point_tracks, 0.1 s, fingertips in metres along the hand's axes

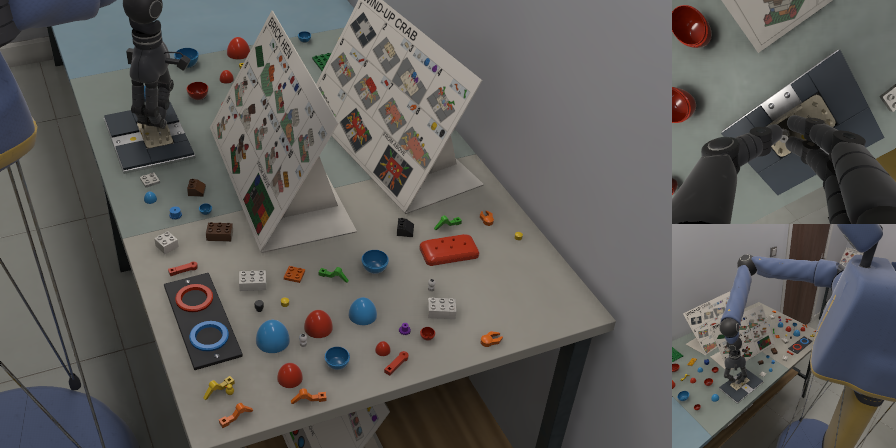R -384 -235 2019, -1 75 66, -29 63 -73, 5, tips 0 -14 176, 15 14 178, -15 13 178. Base. Camera 1999, 1 -75 -66
0: (150.2, 66.0, 1.940)
1: (159.2, 111.0, 2.028)
2: (154.3, 117.2, 2.010)
3 thumb: (0.000, -0.014, 0.176)
4 index: (0.015, 0.014, 0.178)
5 middle: (-0.015, 0.013, 0.178)
base: (0.000, 0.000, 0.000)

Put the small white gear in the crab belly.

0: (150.6, 66.7, 1.941)
1: (159.3, 111.9, 2.028)
2: (154.8, 117.6, 2.012)
3 thumb: (0.000, -0.013, 0.176)
5 middle: (-0.015, 0.012, 0.178)
